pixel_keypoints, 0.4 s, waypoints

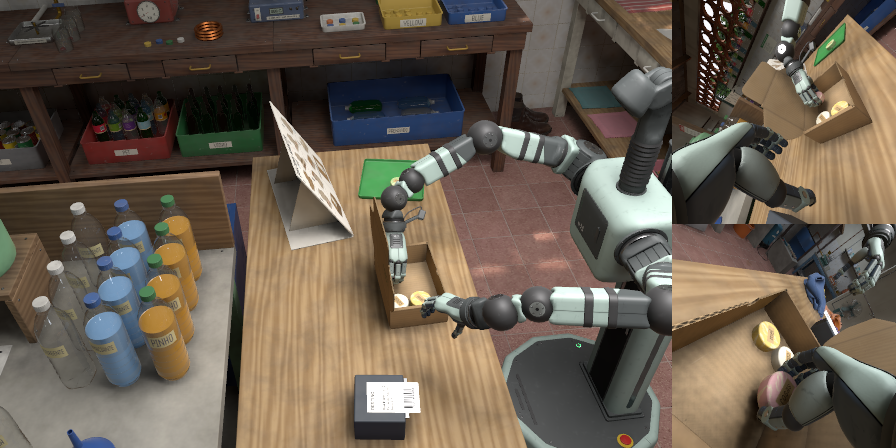R 163 130 1669, -7 76 64, 10 64 -76, 46, tips 12 10 104, 18 67 105, 4 71 105, -11 68 102. L 238 218 1374, -17 65 74, 63 65 -43, 61, tips 12 -2 105, 18 -76 105, 3 -76 105, -11 -76 102. Base. Camera 2069, -5 -75 -65

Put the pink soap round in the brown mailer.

R564533512557571508560590515t500518497i499492499m500493499r501497500 L622599500t500500500i500500500m500499500r500499500 B500500500
